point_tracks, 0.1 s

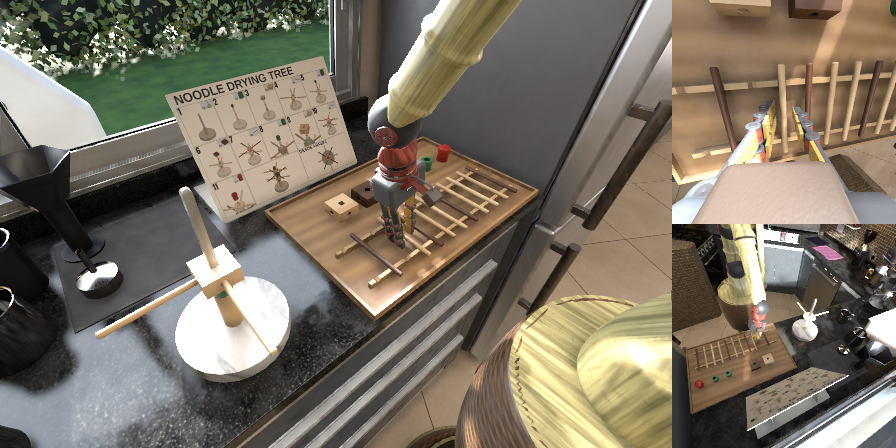R 142 16 730, 19 62 76, 75 -59 30, 26. Camera 536, -1 -75 -67
0: (398.6, 191.7, 0.639)
1: (393.8, 237.0, 0.723)
2: (408.7, 224.1, 0.737)

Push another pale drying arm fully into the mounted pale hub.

0: (398.7, 191.7, 0.639)
1: (398.1, 233.3, 0.727)
2: (404.5, 227.7, 0.733)
